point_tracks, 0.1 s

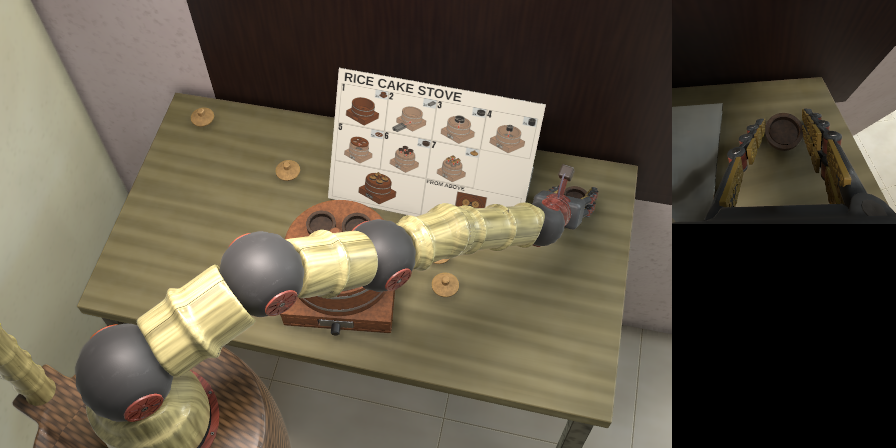R 505 -61 1825, 46 -22 86, 88 25 -40, 55. Base. Camera 2368, -8 -53 -85
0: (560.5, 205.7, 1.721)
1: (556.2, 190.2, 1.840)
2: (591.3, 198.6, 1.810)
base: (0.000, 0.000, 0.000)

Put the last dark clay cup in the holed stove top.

0: (560.8, 205.0, 1.719)
1: (557.6, 189.7, 1.837)
2: (590.8, 197.6, 1.808)
